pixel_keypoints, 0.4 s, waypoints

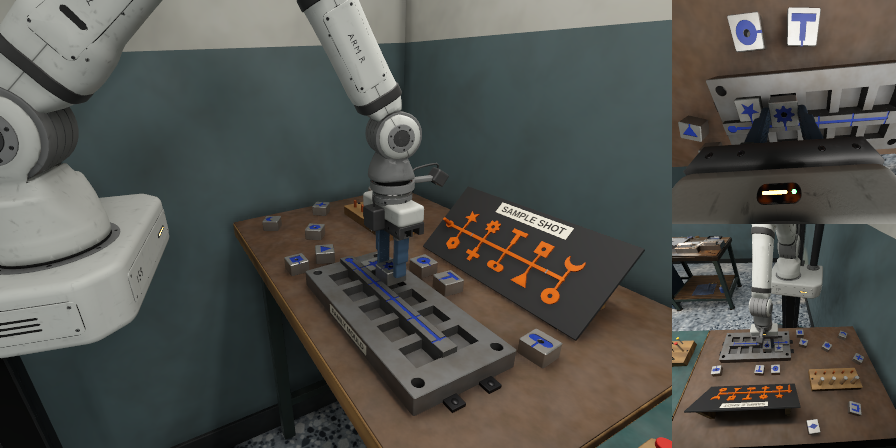R 96 69 671, 5 92 40, 44 34 -83, 39. Base. Camera 400, -4 -92 -40

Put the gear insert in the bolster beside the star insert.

R554479513550569489557578536 B500500500
